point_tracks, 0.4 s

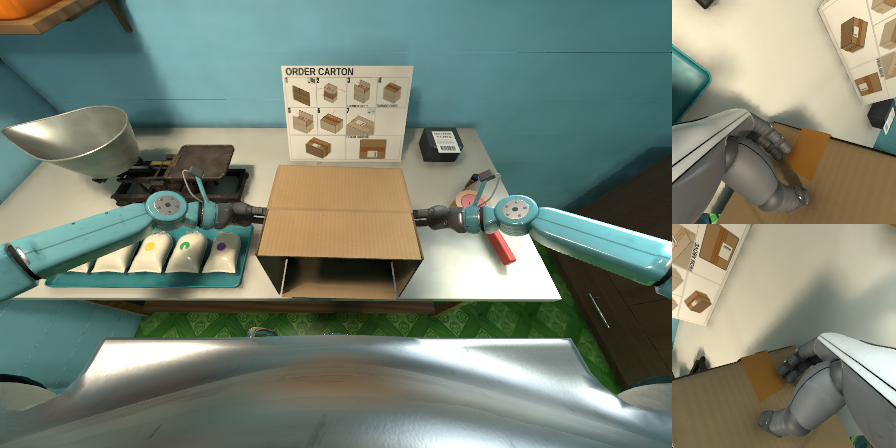R 168 -19 559, -100 -2 2, 2 14 99, 51, tips 15 15 124, 21 80 126, 4 81 125. L -148 -25 561, 100 0 -1, -1 -14 -99, 49, tips 14 -15 124, 21 -78 125, 4 -78 125. Base. Head 0 58. Camera 608, 0 -52 -85
0: (450.7, 216.2, 0.556)
1: (406.3, 212.7, 0.524)
2: (398.4, 217.8, 0.594)
3: (0.015, 0.015, 0.124)
4: (0.021, 0.080, 0.126)
5: (0.004, 0.081, 0.125)
10: (228.2, 212.9, 0.562)
11: (271.8, 210.4, 0.527)
12: (279.3, 215.4, 0.595)
13: (0.014, -0.015, 0.124)
14: (0.021, -0.078, 0.125)
15: (0.004, -0.078, 0.125)
base: (0.000, 0.000, 0.000)
head: (0.001, 1.021)

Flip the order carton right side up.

0: (447.9, 220.7, 0.564)
1: (403.6, 211.2, 0.536)
2: (396.9, 228.1, 0.593)
3: (0.015, 0.014, 0.124)
4: (0.022, 0.080, 0.126)
5: (0.004, 0.079, 0.126)
10: (233.2, 218.8, 0.567)
11: (277.8, 210.8, 0.539)
12: (283.1, 227.0, 0.593)
13: (0.015, -0.016, 0.124)
14: (0.021, -0.079, 0.125)
